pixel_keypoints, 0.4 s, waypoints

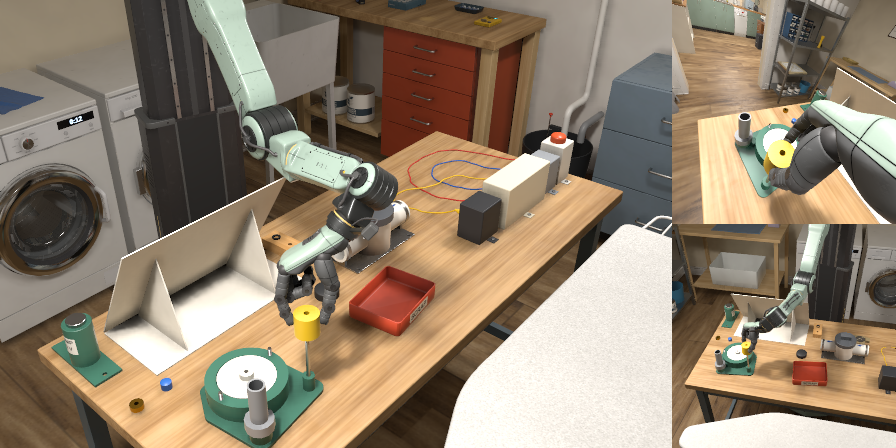R -54 165 1230, 2 97 23, -100 2 -1, 24, tips 19 26 148, 20 84 150, 8 54 76, -13 52 67. Base. Camera 1819, -1 -85 -53

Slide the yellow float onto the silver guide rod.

R468576523478669522462669523t501515497i502486497m500500500r500500500 B500500500
